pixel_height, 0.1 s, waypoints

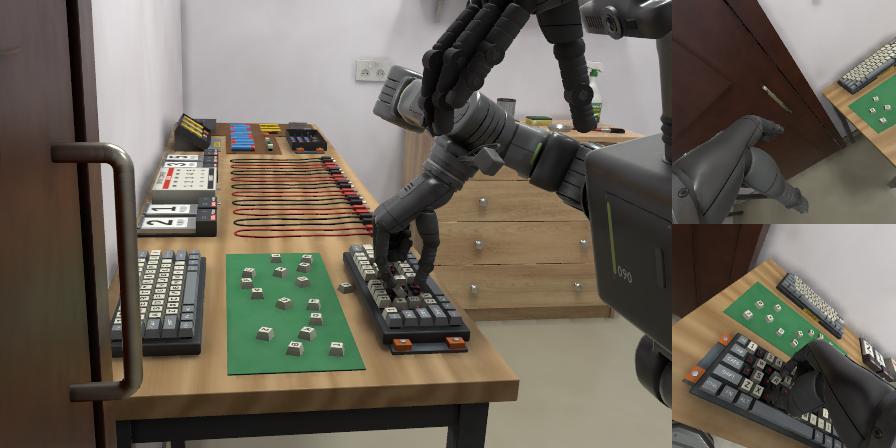R 107 335 882, 10 99 1, -99 10 -11, 12, tips 15 28 125, 15 66 126, 6 43 75, -10 41 66, -22 39 60. L 132 68 522, 0 100 0, 99 0 16, 96, tips 15 12 123, 21 -106 124, 4 -106 125, -13 -107 122, -28 -104 102. Base. Camera 387, 1 29 96, 100 -4 0

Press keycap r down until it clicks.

R406268063500500500501t500500500i500498500m500500500r500500500l501500500 L511113320500500500500 B500500500
